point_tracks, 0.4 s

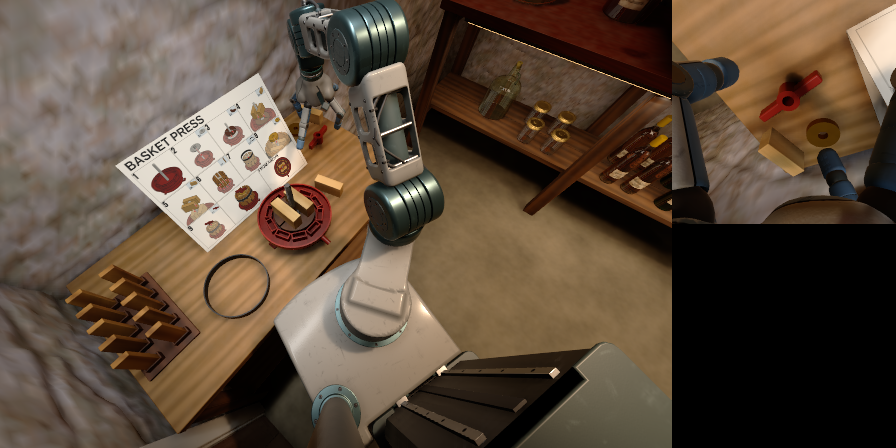R -53 -327 864, 6 38 92, -91 -36 21, 103, tips 0 -61 157, 124 0 138, 0 61 157, -124 0 138. Base. Camera 737, 0 -47 -88
0: (313.0, 85.5, 0.753)
1: (336.0, 123.6, 0.851)
2: (300.5, 112.3, 0.877)
3: (0.000, -0.061, 0.157)
4: (0.124, 0.000, 0.138)
5: (0.000, 0.061, 0.157)
6: (-0.124, 0.000, 0.138)
base: (0.000, 0.000, 0.000)

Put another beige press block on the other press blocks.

0: (305.3, 74.6, 0.831)
1: (328.9, 106.0, 0.937)
2: (294.3, 100.0, 0.954)
4: (0.123, 0.000, 0.138)
6: (-0.123, 0.000, 0.138)
